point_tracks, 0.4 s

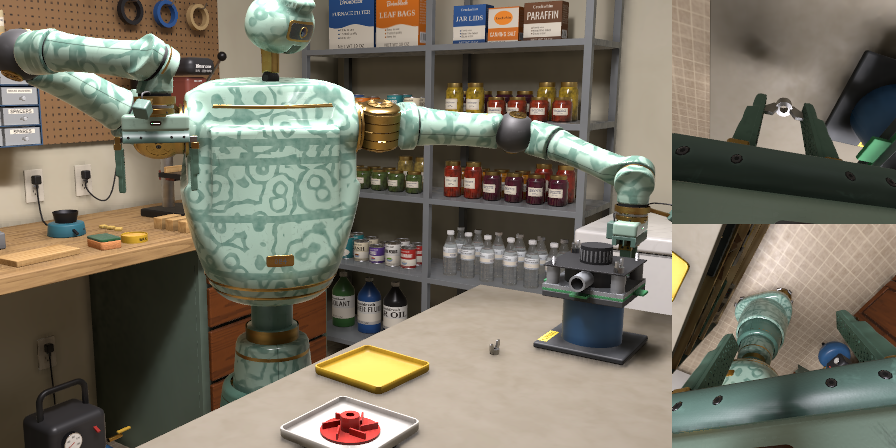R -308 -69 1303, 0 98 18, -98 4 -22, 110. L 615 110 1586, -1 98 18, -55 15 -82, 39. Base. Camera 493, 0 -98 -18
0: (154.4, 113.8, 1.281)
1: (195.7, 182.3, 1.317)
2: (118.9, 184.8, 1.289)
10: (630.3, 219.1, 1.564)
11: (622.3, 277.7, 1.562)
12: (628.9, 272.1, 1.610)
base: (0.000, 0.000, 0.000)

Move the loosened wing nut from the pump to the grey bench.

0: (154.5, 114.0, 1.281)
1: (195.7, 182.5, 1.316)
2: (118.9, 184.9, 1.288)
10: (627.0, 253.1, 1.588)
11: (619.8, 310.6, 1.588)
12: (626.5, 304.8, 1.631)
